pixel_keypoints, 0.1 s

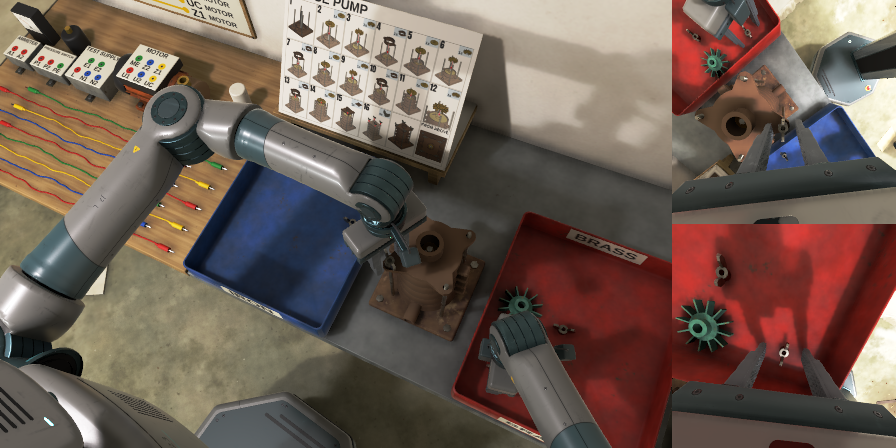R 312 284 1092, 13 42 90, -26 89 -38, 66. L 94 63 1005, 12 42 90, -83 54 -14, 42. Base. Camera 1980, -12 -42 -90

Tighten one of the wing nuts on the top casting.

R667697500 L550514485 B500500500
